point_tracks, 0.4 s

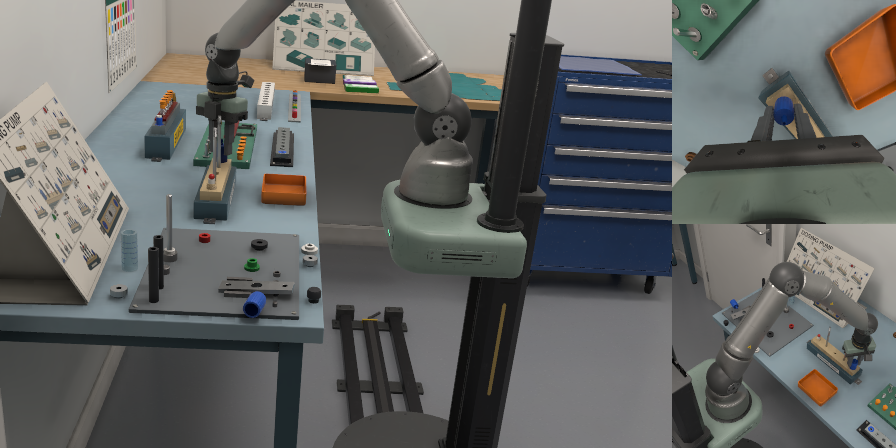R -264 -175 1774, -7 93 37, 88 23 -42, 28. Base. Camera 598, 7 -93 -37
0: (221.1, 95.5, 1.730)
1: (211.8, 145.1, 1.784)
2: (228.8, 149.1, 1.764)
base: (0.000, 0.000, 0.000)

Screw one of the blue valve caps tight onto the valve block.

0: (221.2, 95.6, 1.730)
1: (210.3, 144.7, 1.786)
2: (230.4, 149.6, 1.761)
